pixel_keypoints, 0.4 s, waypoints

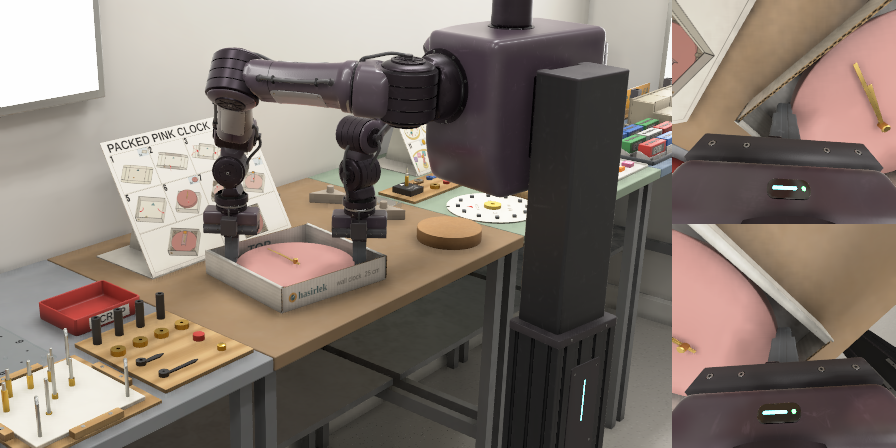R 49 90 2067, 0 94 33, 100 2 -6, 0. L -217 83 2085, -2 94 33, 100 4 -5, 0. Base. Camera 802, 1 -94 -33

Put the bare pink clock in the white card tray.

R523481499516562499529563499 L392476500399557500389557500 B500500500
